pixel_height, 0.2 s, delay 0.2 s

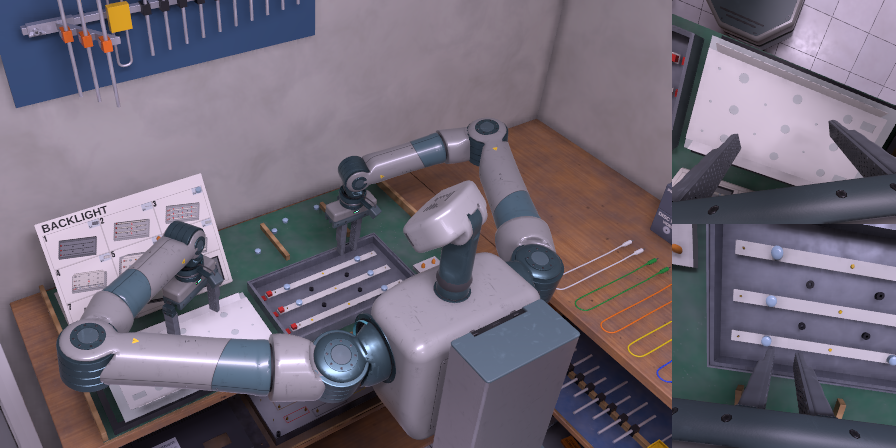R 59 1316 1484, -4 100 7, -85 0 -53, 28. L -293 1264 1147, 0 100 0, -48 0 -87, 128. Base. Camera 1393, 1 64 77, 100 -2 0

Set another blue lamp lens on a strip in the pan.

R313223078510500506500 L195324128 B500500500
